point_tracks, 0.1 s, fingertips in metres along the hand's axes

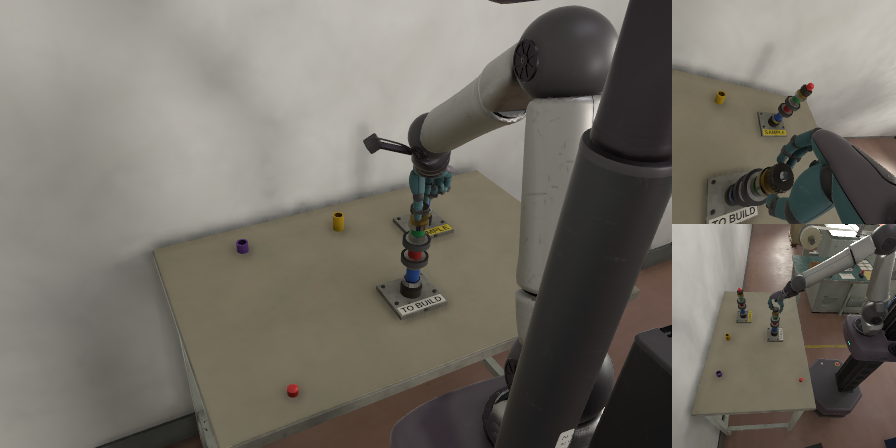R 166 -33 1123, -1 83 56, 24 -54 81, 40, tips 15 19 124, 24 74 125, 6 74 125, -10 40 65, -21 39 59. Camera 1605, 1 -82 -57
0: (424.3, 151.9, 1.056)
1: (416.7, 214.2, 1.099)
2: (420.4, 198.8, 1.147)
3 thumb: (0.015, 0.019, 0.124)
4 index: (0.024, 0.074, 0.125)
5 middle: (0.006, 0.074, 0.125)
6 ring: (-0.010, 0.040, 0.065)
7 little: (-0.021, 0.039, 0.059)

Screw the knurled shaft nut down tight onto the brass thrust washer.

0: (424.9, 151.5, 1.055)
1: (422.9, 213.9, 1.098)
2: (415.3, 197.9, 1.147)
3 thumb: (0.016, 0.019, 0.124)
6 ring: (-0.010, 0.040, 0.066)
7 little: (-0.021, 0.039, 0.060)
